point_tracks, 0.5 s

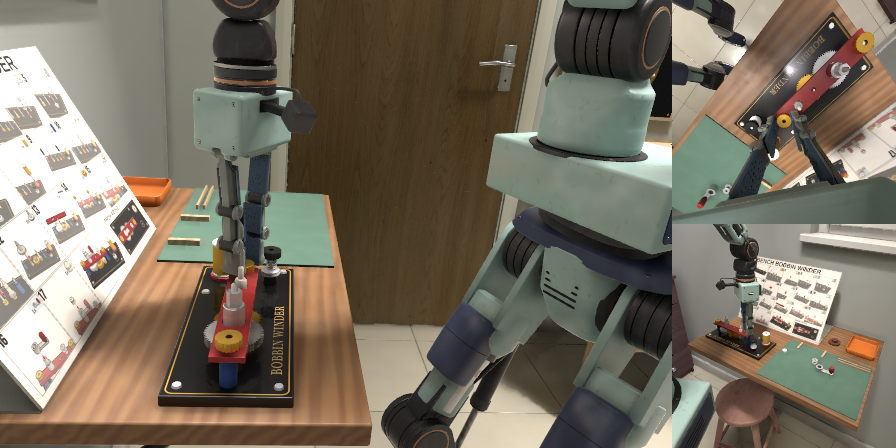R -105 31 635, -7 93 35, -46 29 -84, 24. Base. Camera 1137, 7 -93 -35
0: (243.8, 146.6, 0.592)
1: (254.1, 244.1, 0.653)
2: (231.2, 256.7, 0.616)
base: (0.000, 0.000, 0.000)

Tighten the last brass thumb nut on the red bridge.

0: (244.0, 146.5, 0.593)
1: (253.7, 246.1, 0.648)
2: (232.1, 254.6, 0.621)
